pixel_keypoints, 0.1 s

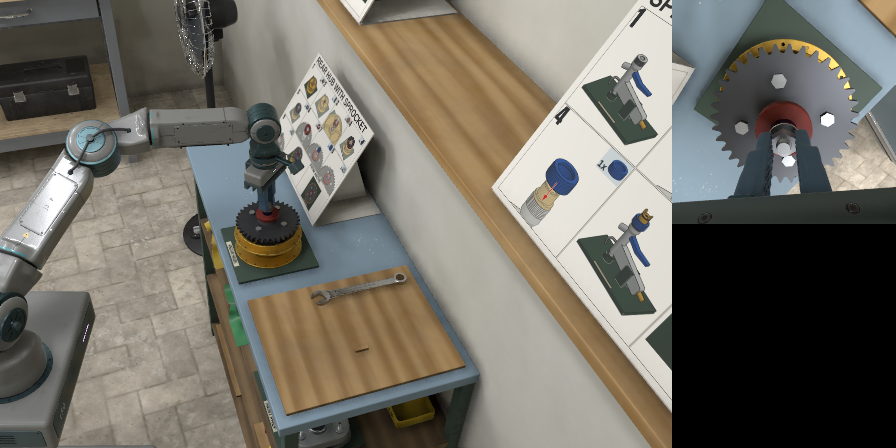R -163 -50 1692, -3 74 67, -46 58 -67, 18. Base. Camera 2067, 4 -75 -66

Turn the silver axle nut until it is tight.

R429406499435464495427469505 B500500500
